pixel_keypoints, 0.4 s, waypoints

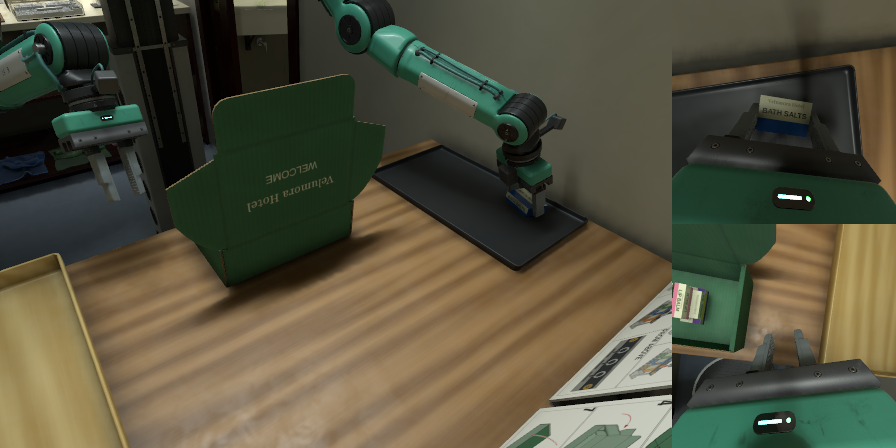R -322 -51 656, 24 94 23, -58 33 -75, 30. L 403 -51 911, 35 66 67, 32 59 -75, 69. Base. Camera 1279, 4 -80 -61

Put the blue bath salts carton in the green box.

R261332500 L684396498700477501675446496 B500500500
